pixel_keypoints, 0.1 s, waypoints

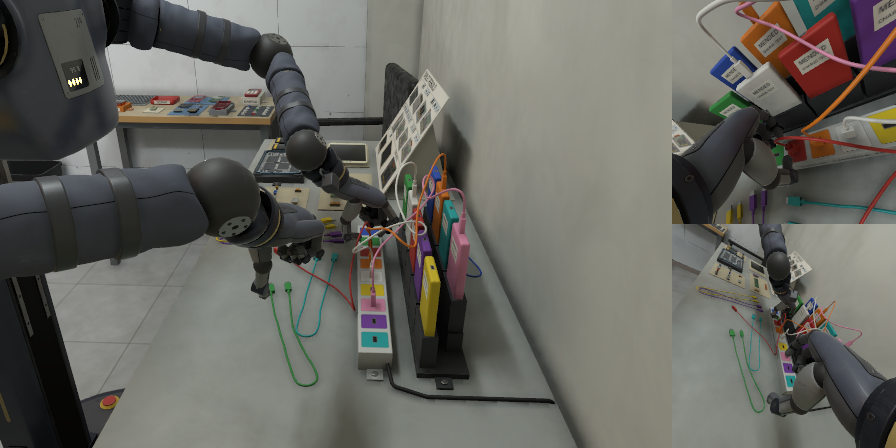R -72 62 676, 0 77 64, 46 -57 68, 44, tips 15 6 120, 15 87 121, 6 43 74, -10 41 65, -21 39 59. L 66 30 1005, 7 88 46, -97 17 -18, 18, tips 17 -23 107, 17 -68 108, 6 -43 74, -10 -41 64, -21 -39 60. Base. Camera 1265, 1 -90 -44

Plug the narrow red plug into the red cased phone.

R438461499433591502456549498t500500500m500500499r500500500l500500500 L526416494521504495537500494t500497499i500500500m500500500r500500502l500500500 B500500501
